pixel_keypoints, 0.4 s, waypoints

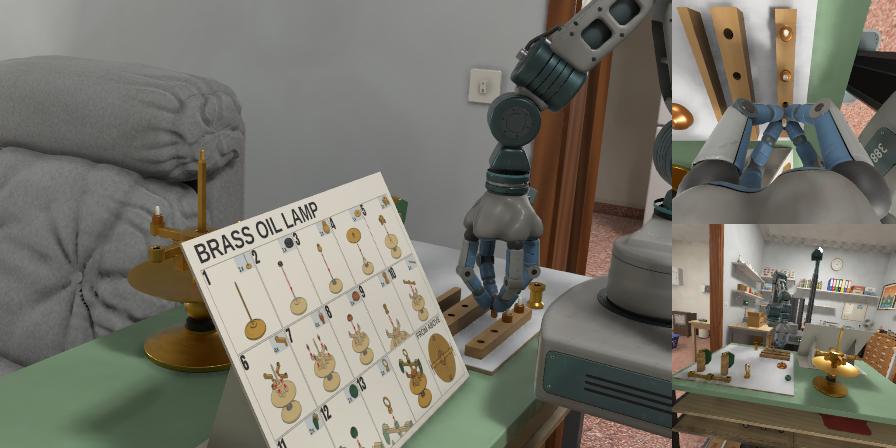R 233 107 1248, -4 96 26, 21 26 -94, 10, tips 0 -14 156, 14 0 157, 0 15 157, -15 0 157. Base. Camera 498, 4 -96 -26

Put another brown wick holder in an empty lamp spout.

R605351510596470505602475514t500508497i487500493m500488494r512500494
